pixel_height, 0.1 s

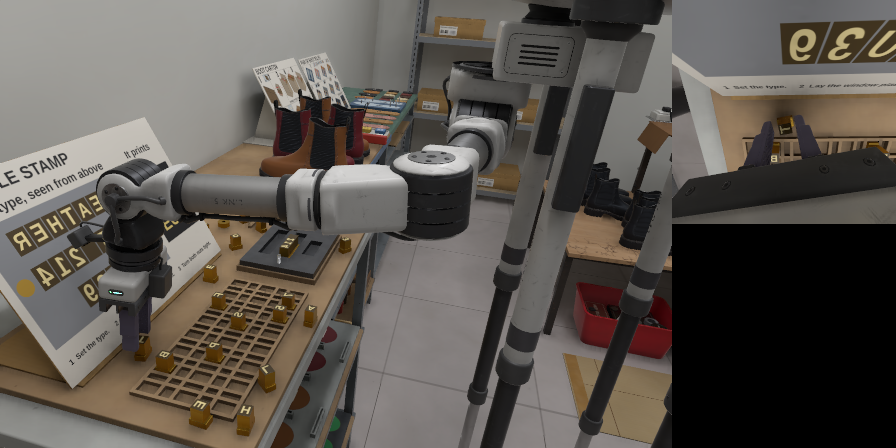R -259 450 569, -9 100 1, 5 0 100, 30. Base. Camera 502, 3 42 91, 100 -6 0

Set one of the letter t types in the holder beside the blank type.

R136338042500500501500 B500500500
